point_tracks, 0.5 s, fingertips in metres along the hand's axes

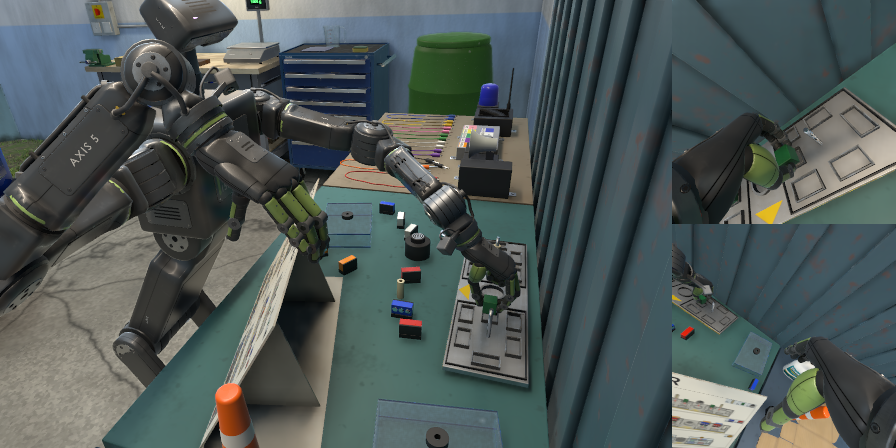R -74 17 572, 5 88 48, 95 11 -29, 96, tips 15 -12 123, 21 106 124, 4 106 125, -13 107 122, -28 104 102. L 309 158 934, 5 88 47, -94 -12 31, 21, tips 14 -30 124, 23 -65 125, 6 -65 125, -10 -43 56, -22 -42 51. Base. Camera 660, -5 -88 -48
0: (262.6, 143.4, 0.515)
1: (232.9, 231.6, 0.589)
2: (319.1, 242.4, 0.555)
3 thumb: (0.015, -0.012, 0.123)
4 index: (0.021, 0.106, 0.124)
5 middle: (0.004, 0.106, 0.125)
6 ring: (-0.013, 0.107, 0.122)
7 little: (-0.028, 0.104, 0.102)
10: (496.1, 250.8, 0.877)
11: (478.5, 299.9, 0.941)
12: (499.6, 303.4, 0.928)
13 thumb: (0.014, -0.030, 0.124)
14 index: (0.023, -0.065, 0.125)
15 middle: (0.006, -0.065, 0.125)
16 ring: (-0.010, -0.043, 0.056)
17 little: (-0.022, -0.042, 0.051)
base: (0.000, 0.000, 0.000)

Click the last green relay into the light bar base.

0: (262.7, 143.4, 0.514)
1: (232.9, 231.6, 0.589)
2: (319.1, 242.5, 0.555)
10: (496.3, 252.9, 0.879)
11: (482.8, 302.3, 0.940)
12: (495.9, 304.5, 0.932)
13 thumb: (0.018, -0.065, 0.108)
14 index: (0.021, -0.047, 0.119)
15 middle: (0.006, -0.047, 0.116)
17 little: (-0.021, -0.041, 0.052)
